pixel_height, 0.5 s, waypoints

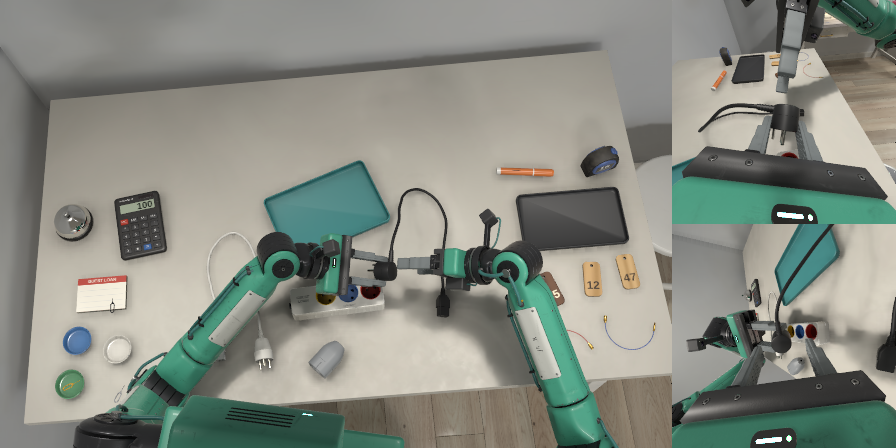R 61 1436 507, -83 52 19, 55 83 13, 62. L -5 1470 511, 88 47 1, -10 21 -97, 36. Camera 1613, -6 92 38, 100 6 0

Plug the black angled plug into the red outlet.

R412266176500500500500 L379265143501499498464
